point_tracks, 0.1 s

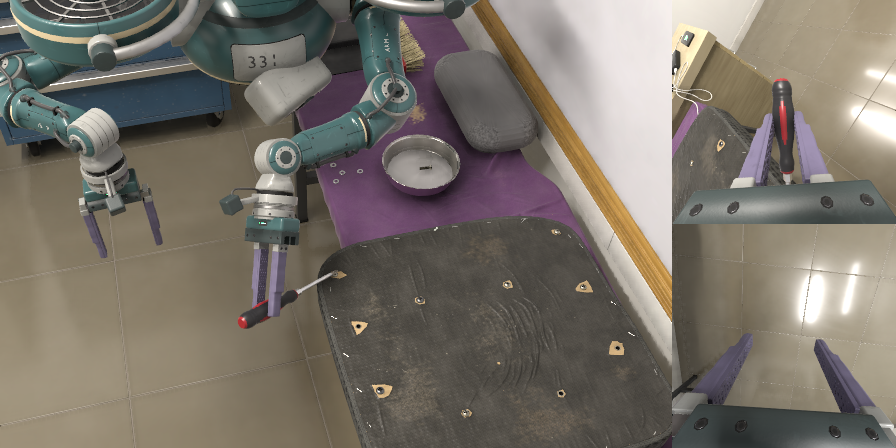R -340 32 1389, 7 72 69, -96 23 -15, 80. L -107 127 1281, -8 100 0, -74 -6 67, 24. Camera 1170, 1 -66 -75
0: (110.8, 187.6, 1.307)
1: (159.2, 235.3, 1.396)
2: (98.8, 249.4, 1.382)
10: (271.3, 227.9, 1.281)
11: (255.4, 304.5, 1.296)
12: (275.1, 308.1, 1.266)

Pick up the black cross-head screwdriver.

0: (111.5, 187.6, 1.307)
1: (159.8, 235.2, 1.397)
2: (99.5, 249.4, 1.382)
10: (288.1, 215.1, 1.276)
11: (272.2, 292.1, 1.288)
12: (287.7, 295.2, 1.264)
